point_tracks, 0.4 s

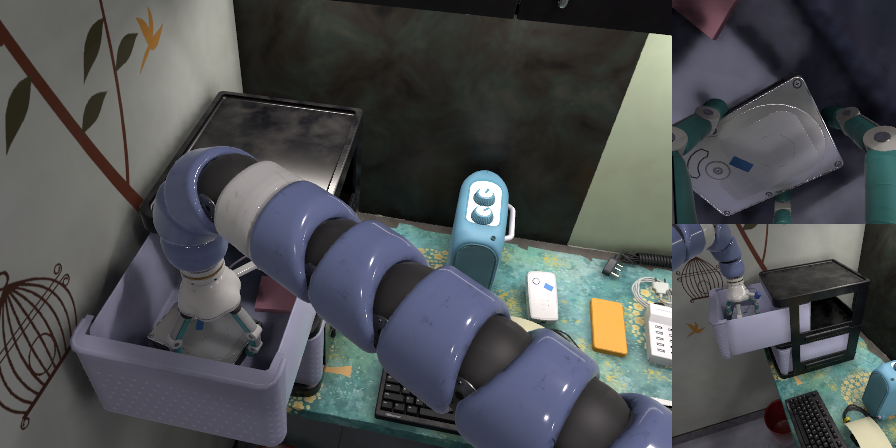R -173 174 921, 4 74 67, 10 66 -74, 103, tips 0 -67 147, 42 23 148, -56 30 147. Camera 1060, 1 -73 -69
0: (206.6, 284.3, 0.841)
1: (222.8, 306.6, 0.966)
2: (219.5, 371.7, 0.875)
3: (0.000, -0.067, 0.147)
4: (0.042, 0.023, 0.148)
5: (-0.056, 0.030, 0.147)

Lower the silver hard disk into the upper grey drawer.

0: (212.8, 310.1, 0.880)
1: (226.7, 331.7, 1.001)
2: (224.2, 388.6, 0.921)
3: (0.000, -0.048, 0.148)
4: (0.036, 0.018, 0.148)
5: (-0.039, 0.011, 0.146)
